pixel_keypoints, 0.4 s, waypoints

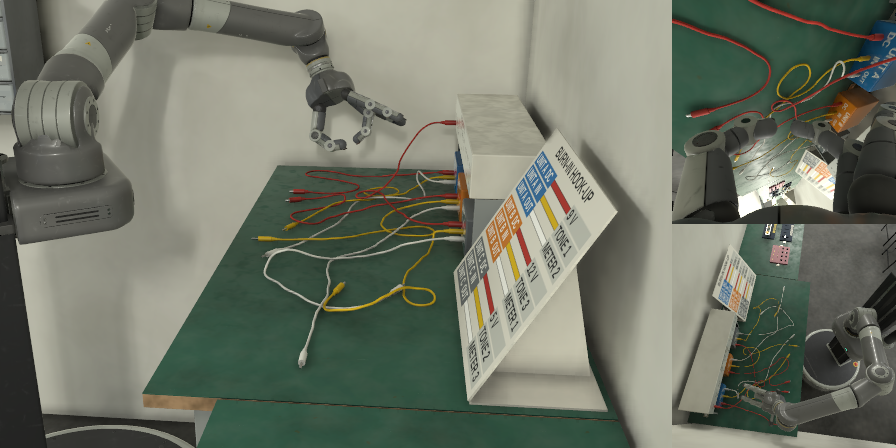R 34 -179 1771, 37 93 -6, 91 -37 -20, 16, tips 0 -21 158, 30 122 159, 0 18 160, -30 124 157. Base. Camera 560, 0 -94 -35

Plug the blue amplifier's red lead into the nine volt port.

R498322502492401502507397492t500499501i500503497m500500500r500500500 B500500500
